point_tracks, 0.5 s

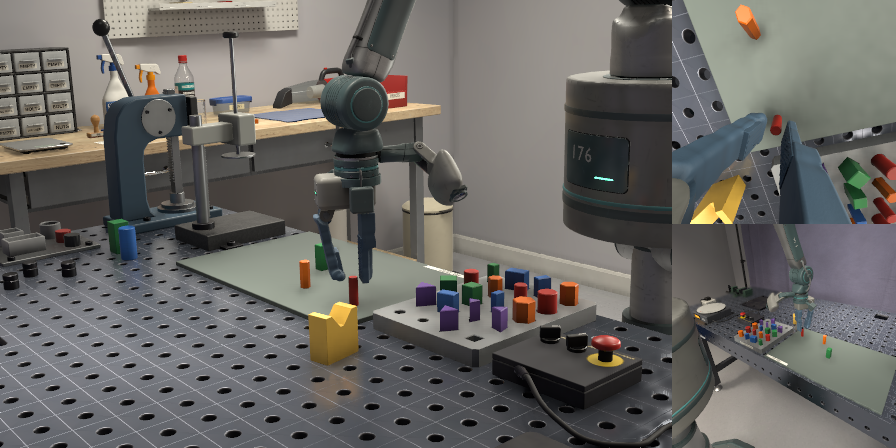R 35 72 1259, 4 97 24, 99 -7 14, 23. Base. Camera 425, -4 -97 -24
0: (356.3, 191.7, 1.231)
1: (344.6, 273.3, 1.256)
2: (373.6, 270.8, 1.262)
base: (0.000, 0.000, 0.000)

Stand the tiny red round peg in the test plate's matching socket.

0: (355.0, 201.5, 1.234)
1: (343.3, 282.6, 1.260)
2: (372.2, 280.2, 1.265)
